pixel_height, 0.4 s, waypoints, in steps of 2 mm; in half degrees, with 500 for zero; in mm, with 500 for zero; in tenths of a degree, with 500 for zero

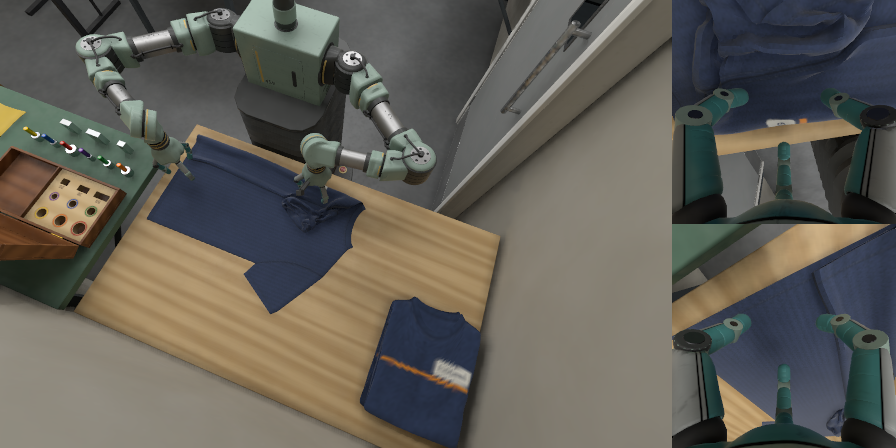R -490 955 527, 2 100 -1, 97 -2 23, 82, tips 0 -50 147, 42 24 147, -42 24 147. L -27 977 472, -1 100 0, -100 -1 6, 90, tips 0 54 146, 46 -26 147, -46 -26 147. Base. Camera 1822, 4 94 33, 100 -4 0

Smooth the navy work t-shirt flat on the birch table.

R201170446496479494466t500520497i477487496m523487496 L316184441502500504489t500495500i493504500m507504499 B500500500
